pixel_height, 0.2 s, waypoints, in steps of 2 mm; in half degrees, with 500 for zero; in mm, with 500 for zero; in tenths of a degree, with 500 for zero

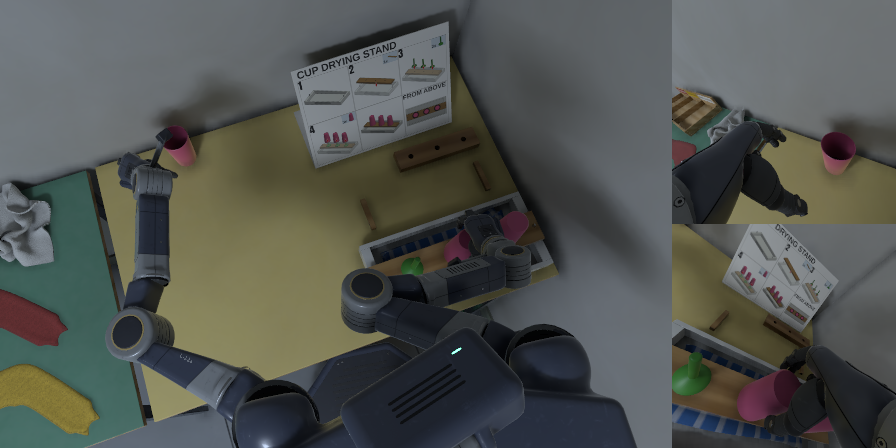R 309 1205 346, 1 100 0, -16 0 99, 68, tips 15 5 125, 24 88 126, 6 88 125, -10 40 66, -21 39 59. L -444 1167 520, 13 94 33, 93 -1 -36, 88, tips 15 5 125, 24 -98 125, 6 -98 125, -10 -40 66, -21 -39 59. Base. Camera 2173, 0 95 31, 100 0 0

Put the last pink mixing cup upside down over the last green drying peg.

R468239491500500500501t500500500i500501500m500500500r500500500l500500500 L153167503500500500501t500500500i500500500m500500500r500500499l500500500 B500500500
